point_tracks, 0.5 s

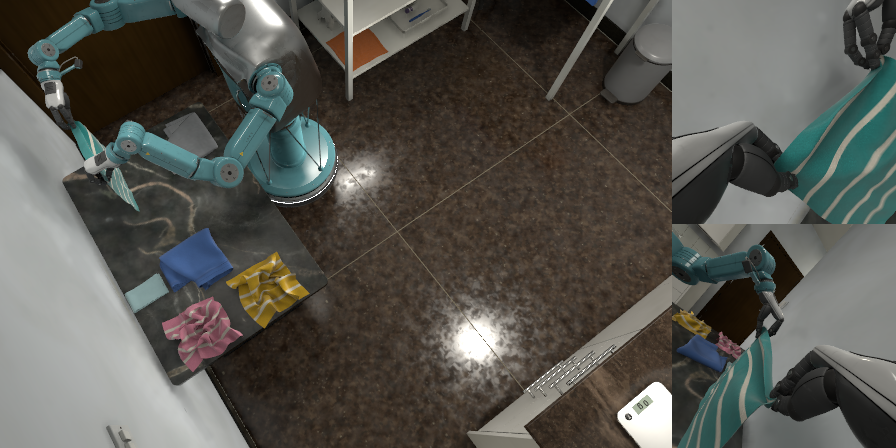R -838 -314 1591, 12 74 66, 17 64 -75, 0, tips 13 41 124, 22 49 125, 4 48 126. L -699 -137 1518, -19 44 88, 91 -24 32, 0, tips 14 -39 125, 20 -50 125, 4 -49 126. Base. Camera 2409, -3 -37 -93
0: (51.0, 88.8, 1.512)
1: (70.5, 122.0, 1.599)
2: (69.1, 125.1, 1.584)
3: (0.013, 0.041, 0.124)
4: (0.022, 0.049, 0.125)
5: (0.004, 0.048, 0.126)
10: (94.3, 155.3, 1.413)
11: (106.8, 176.9, 1.521)
12: (99.7, 178.3, 1.515)
13: (0.014, -0.039, 0.125)
14: (0.020, -0.050, 0.125)
15: (0.004, -0.049, 0.126)
base: (0.000, 0.000, 0.000)

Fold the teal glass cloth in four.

0: (45.7, 94.1, 1.515)
1: (64.7, 127.0, 1.602)
2: (63.0, 130.2, 1.587)
3: (0.016, 0.054, 0.120)
4: (0.020, 0.039, 0.121)
5: (0.004, 0.043, 0.123)
10: (87.4, 162.6, 1.416)
11: (101.4, 183.5, 1.525)
12: (94.4, 185.0, 1.519)
13: (0.016, -0.054, 0.121)
14: (0.020, -0.041, 0.122)
15: (0.005, -0.043, 0.123)
